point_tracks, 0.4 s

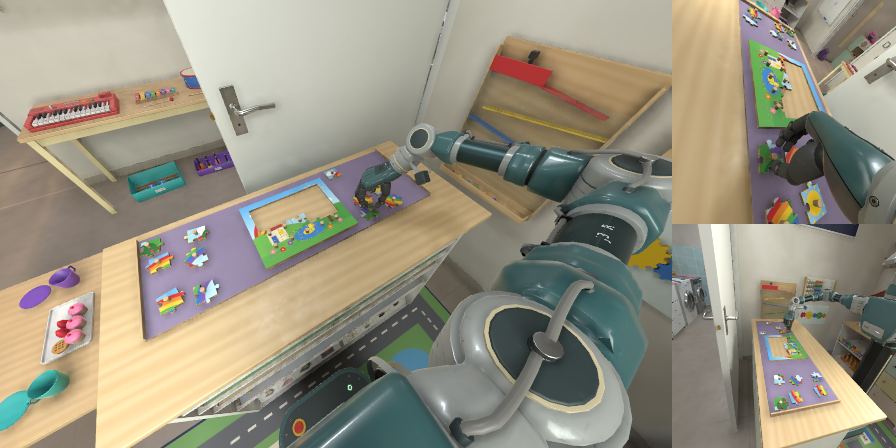R 107 -61 672, 0 64 77, -100 -4 4, 20, tips 15 29 125, 24 64 126, 7 64 126, -9 40 65, -22 39 59. Base. Camera 541, 0 -62 -78
0: (376.2, 169.8, 0.580)
1: (377.5, 202.9, 0.671)
2: (364.0, 202.4, 0.673)
3: (0.015, 0.029, 0.125)
4: (0.024, 0.064, 0.126)
5: (0.007, 0.064, 0.126)
6: (-0.009, 0.040, 0.065)
7: (-0.022, 0.039, 0.059)
base: (0.000, 0.000, 0.000)

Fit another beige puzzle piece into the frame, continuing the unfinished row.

0: (375.5, 172.4, 0.585)
1: (376.8, 204.9, 0.676)
2: (363.5, 204.4, 0.678)
4: (0.024, 0.064, 0.125)
6: (-0.009, 0.040, 0.066)
7: (-0.021, 0.039, 0.059)
